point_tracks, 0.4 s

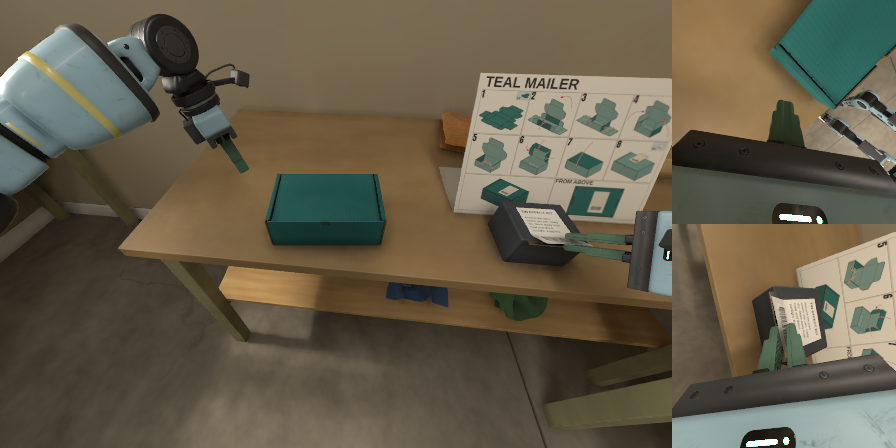R 416 32 430, -36 -7 93, 6 -100 -5, 9. L -194 -120 507, 26 64 72, 49 56 -67, 0. Base. Head 0 48. Camera 437, 0 -67 -74
0: (692.7, 254.5, 0.318)
1: (573.9, 249.7, 0.431)
2: (575.8, 233.2, 0.429)
10: (202.4, 106.9, 0.421)
11: (241.3, 166.5, 0.500)
12: (239.1, 162.6, 0.514)
base: (0.000, 0.000, 0.000)
head: (0.001, 0.836)

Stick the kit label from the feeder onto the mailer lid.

0: (694.7, 254.4, 0.317)
1: (575.3, 246.8, 0.429)
2: (576.6, 235.3, 0.428)
10: (202.3, 106.9, 0.421)
11: (241.3, 166.5, 0.500)
12: (239.0, 162.6, 0.514)
